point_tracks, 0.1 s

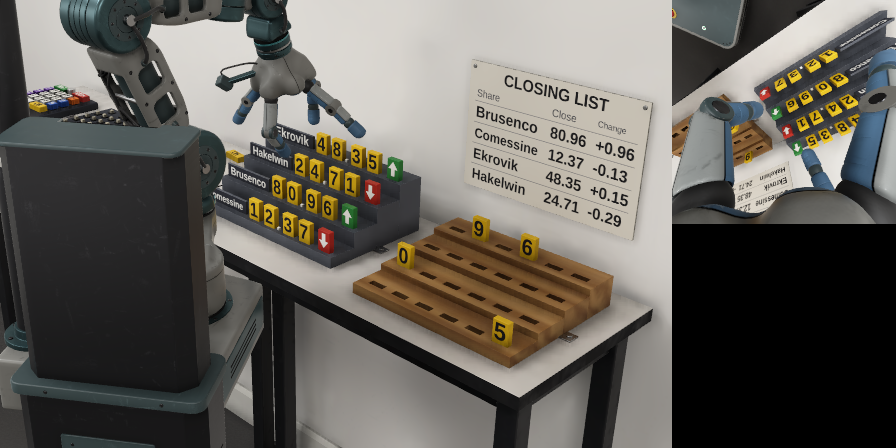R -65 -159 1710, 22 78 59, 48 -61 63, 80, tips 0 -49 158, 124 0 138, 0 50 157, -124 0 138. Base. Camera 764, 1 -91 -41
0: (280.3, 71.0, 1.639)
1: (283.0, 147.4, 1.678)
2: (311.8, 115.5, 1.741)
3: (0.000, -0.049, 0.158)
4: (0.124, 0.000, 0.138)
5: (0.000, 0.050, 0.157)
6: (-0.124, 0.000, 0.138)
base: (0.000, 0.000, 0.000)

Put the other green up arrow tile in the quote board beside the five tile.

0: (264.7, 73.8, 1.622)
1: (269.7, 150.7, 1.663)
2: (297.2, 117.0, 1.727)
5: (0.000, 0.050, 0.158)
